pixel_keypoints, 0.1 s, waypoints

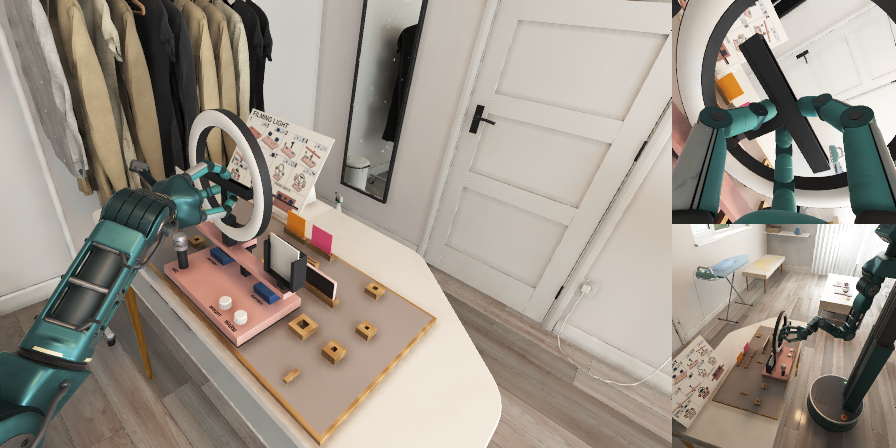R -221 -72 684, 43 -33 84, 84 -18 -51, 20, tips 0 -16 152, 19 11 152, -14 8 152. Base. Camera 595, 11 -85 -51

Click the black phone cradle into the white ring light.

R340469507385445501394440511t500514493i483487490m517488489
